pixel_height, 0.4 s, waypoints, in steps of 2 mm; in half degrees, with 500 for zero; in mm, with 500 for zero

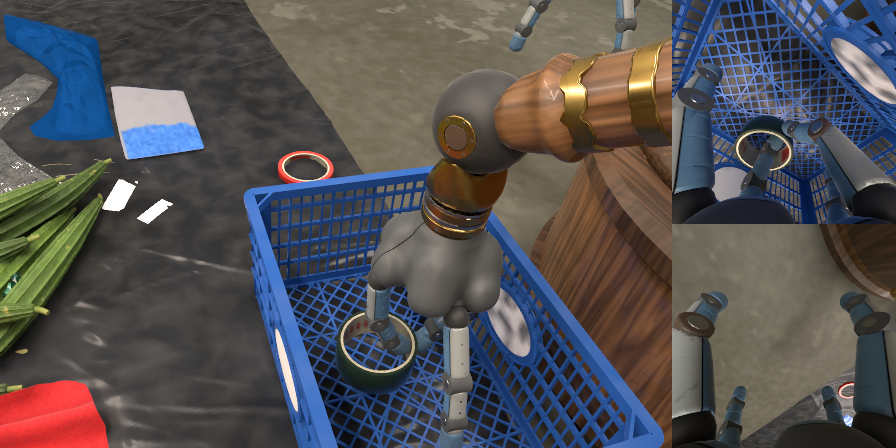R 431 364 921, 0 100 0, -94 0 -34, 195, tips 0 -110 179, 109 0 179, 0 109 179, -109 0 179. L 131 511 388, -3 100 -1, 97 3 23, 0, tips 0 9 178, 116 0 177, 0 -10 178, -118 0 177. Camera 595, 6 66 75, 100 -9 0

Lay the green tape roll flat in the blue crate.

R572036115500500500500 L422343036500469501500t500474480i500500500m500539467r500500500
